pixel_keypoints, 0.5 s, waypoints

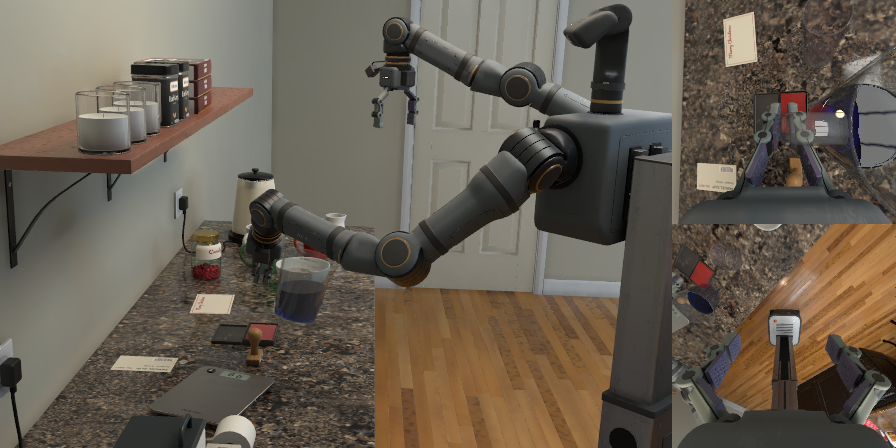R 145 -240 2082, -2 97 24, 74 -14 66, 106. L -170 119 1931, -13 66 74, 98 19 1, 9. Camera 735, 3 -97 -24

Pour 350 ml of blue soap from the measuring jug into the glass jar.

R561280500541356500576351500 L425492518407544511399540508
